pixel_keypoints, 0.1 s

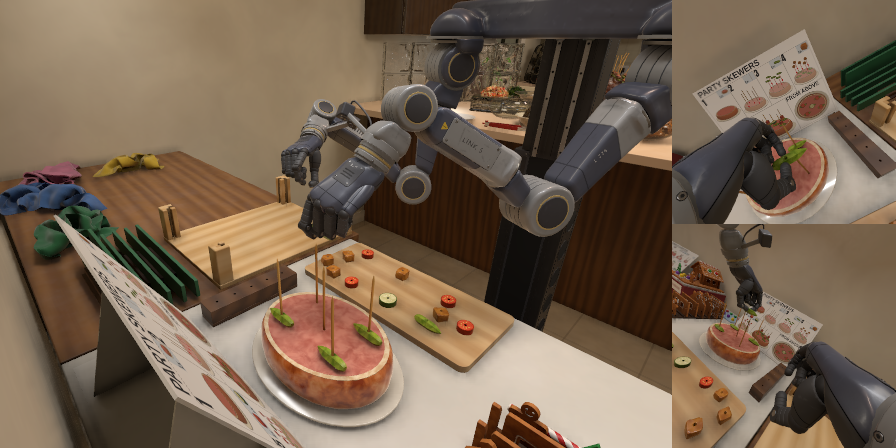R -68 -82 889, 1 100 -7, -41 -6 -91, 14, tips 17 27 106, 17 67 108, 6 43 74, -10 40 66, -21 39 59. L -18 20 630, -15 81 57, 74 -29 61, 4, tips 18 -33 107, 19 -59 109, 7 -44 67, -10 -42 60, -21 -40 54. Base. Camera 489, 1 -90 -43

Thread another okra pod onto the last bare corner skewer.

R469369500472447497467444504t500500500i500500500m500500499r500501499l500500500 L493428504486521501477526506t500498498i501504498m500500500r500501500l500500500 B500500500
